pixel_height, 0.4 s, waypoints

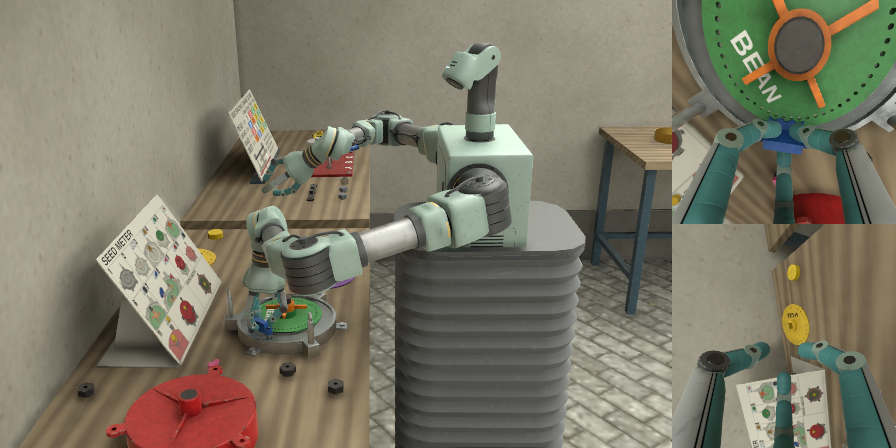R -206 609 1855, -78 58 25, 32 71 -63, 38, tips 0 -27 147, 23 14 146, -23 13 146. L -197 786 1389, -12 99 -4, 99 12 -1, 18, tips 0 16 145, 14 -4 145, -18 -10 146. Base. Camera 844, -1 37 93, 100 3 0

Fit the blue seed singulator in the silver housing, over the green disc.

R269185235500500500499t500500499i500500500m500500500 L260321057500500500519t500510501i511487502m496498500 B500500500
